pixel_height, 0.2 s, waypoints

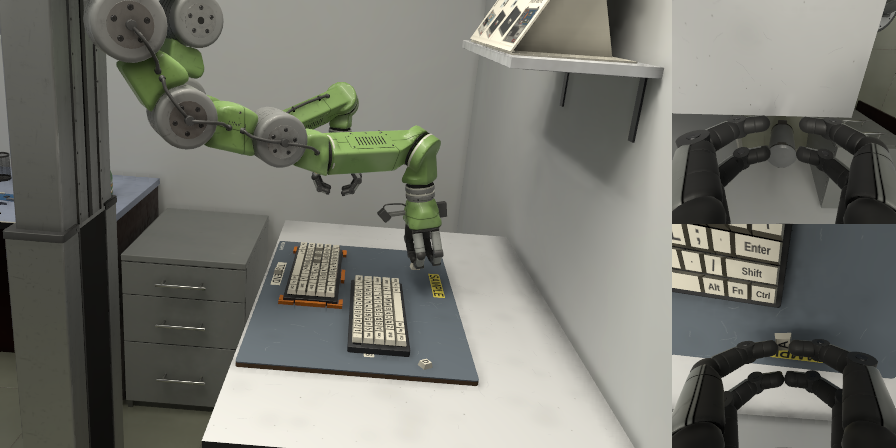R 221 512 1336, 16 99 2, -13 0 99, 10, tips 18 -13 131, 18 13 131, -18 8 129, -18 -8 129. L 31 482 1755, 0 100 5, -100 0 4, 28, tips 18 22 130, 18 -22 131, -18 -22 131, -18 22 131. Base. Camera 575, 2 31 95, 100 -7 0

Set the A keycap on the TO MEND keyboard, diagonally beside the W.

R397255065500463500490t500502498i500496498m500499500r500500500 L335193093500500500501t500500500i500500500m500500500r500500500 B500500500
